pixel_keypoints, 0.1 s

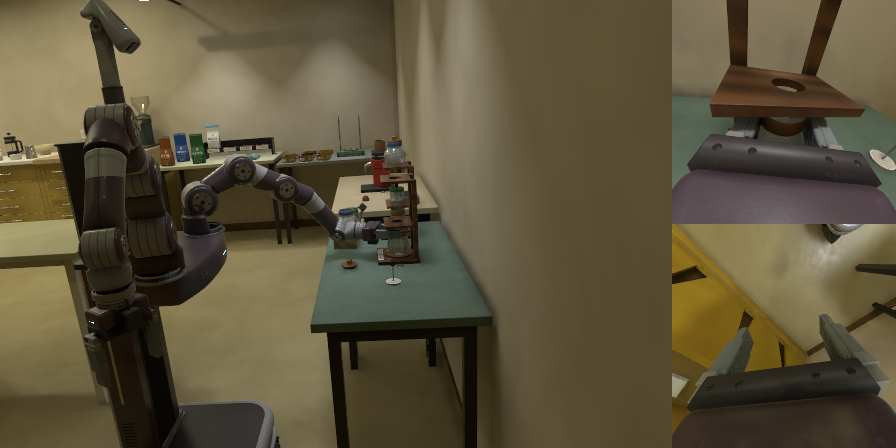R -375 255 879, 8 96 28, 55 -27 79, 94. L 222 26 1700, 95 1 -32, -31 28 -91, 55. Base. Camera 1303, -8 -96 -27

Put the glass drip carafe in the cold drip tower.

R282617500 L529509500559515496563504505 B500500500
